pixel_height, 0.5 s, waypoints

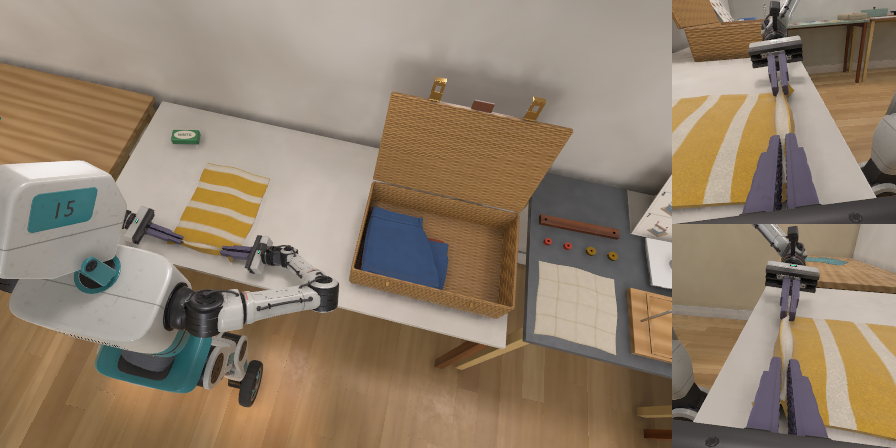R -360 1380 562, -93 31 21, 24 7 97, 8. L -533 1381 605, 92 31 -25, -24 -7 -97, 6. Base. Camera 1412, 3 90 44, 100 -3 0

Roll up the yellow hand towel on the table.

R223244066468500508501 L176232065469500508494 B500500500
